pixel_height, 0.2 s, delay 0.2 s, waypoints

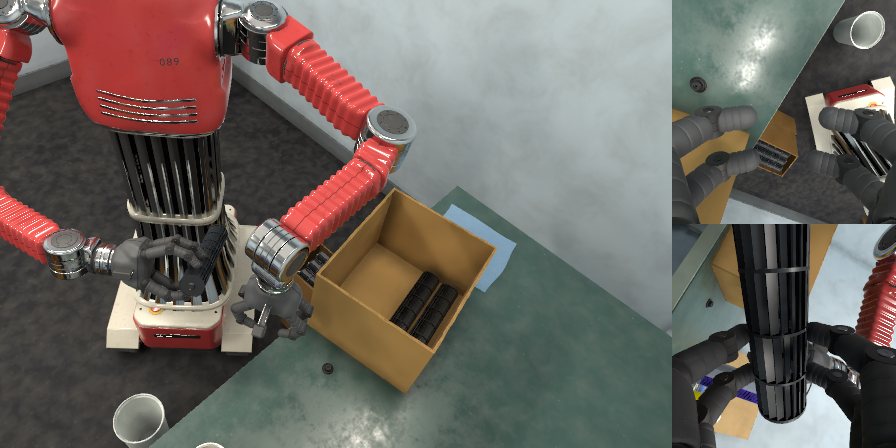R -155 806 510, 100 0 -6, 3 -89 46, 37, tips 18 -31 146, 18 23 146, -18 23 146, -18 -30 146. L -6 829 424, 0 100 1, -97 -1 25, 41, tips 18 31 132, 18 -26 131, -18 -26 130, -18 25 131. Camera 959, 11 77 63, 99 -14 0

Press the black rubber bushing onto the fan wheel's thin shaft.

R195269154466500502486t500532487i500460478m500460478r500542481 L291358091499503500490t500494498i500506498m500505499r500495499
